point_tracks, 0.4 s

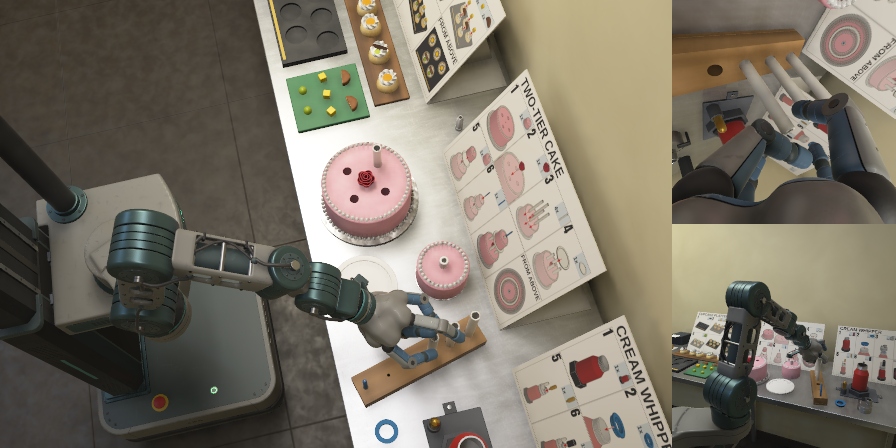R 174 207 1331, 78 39 49, 59 -18 -79, 14, tips 0 28 121, 26 0 158, 0 62 157, -26 0 158. Base. Camera 2286, -7 -39 -92
0: (381.3, 315.6, 1.272)
1: (424.2, 337.6, 1.345)
2: (437.4, 336.6, 1.318)
3: (0.000, 0.028, 0.121)
4: (0.026, 0.000, 0.158)
5: (0.000, 0.062, 0.157)
6: (-0.026, 0.000, 0.158)
base: (0.000, 0.000, 0.000)

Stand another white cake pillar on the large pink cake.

0: (381.3, 316.9, 1.280)
1: (424.1, 338.8, 1.352)
2: (437.1, 337.8, 1.325)
3: (0.000, 0.029, 0.121)
4: (0.027, 0.000, 0.158)
